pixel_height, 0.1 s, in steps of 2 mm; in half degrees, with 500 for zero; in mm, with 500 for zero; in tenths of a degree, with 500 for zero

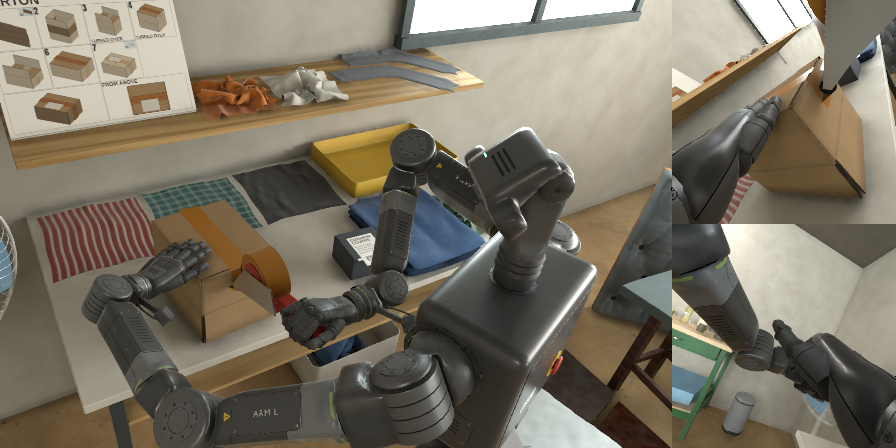R 9 767 638, -57 59 -57, -57 -78 -25, 0, tips 67 94 80, 22 41 72, 5 37 68, -12 37 69, -29 51 81. L -239 871 882, 21 88 42, -37 47 -80, 29, tips 50 -105 74, 27 -145 95, 4 -153 102, -18 -148 94, -40 -124 84. Base. Camera 1805, 6 60 80, 99 -10 0

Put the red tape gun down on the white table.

R289366510512504509500t499501500i500500497m500503495r500502495l500500499 L183292465499500501499t501501501i500500500m502504505r500500500l500500500 B500500500
